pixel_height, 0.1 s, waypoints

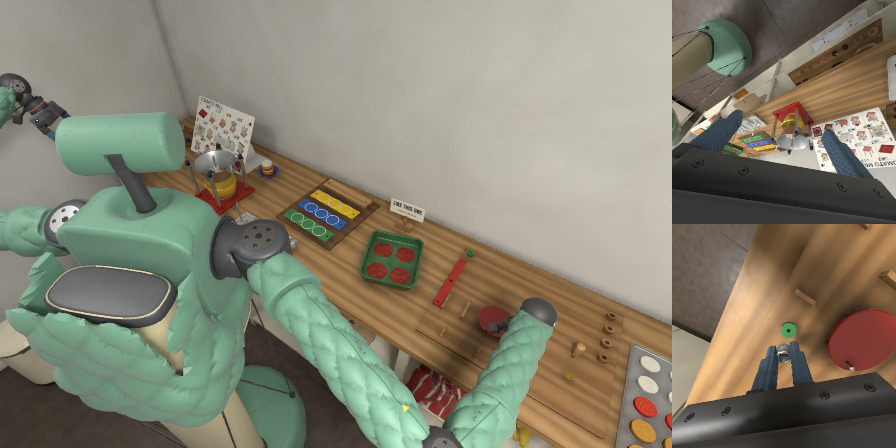R 500 1008 481, 0 100 0, -15 0 99, 17. L -973 674 1156, 42 90 5, -12 0 99, 110. Base. Camera 1098, -1 70 71, 100 1 0

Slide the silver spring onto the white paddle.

R487330108501504500483 L072136424500500500500 B500500500
